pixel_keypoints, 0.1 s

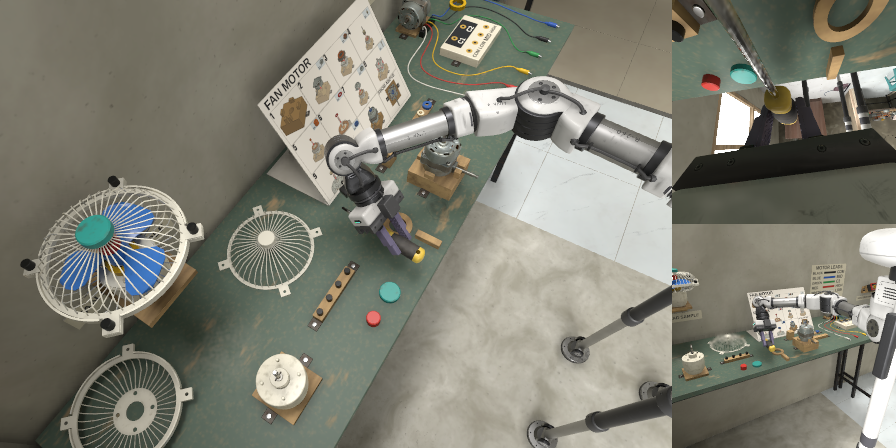R 131 38 920, 53 75 40, 58 -67 47, 33. Base. Camera 913, -6 -50 -87

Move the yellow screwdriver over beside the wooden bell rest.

R530466530558537526564528506 B500500500
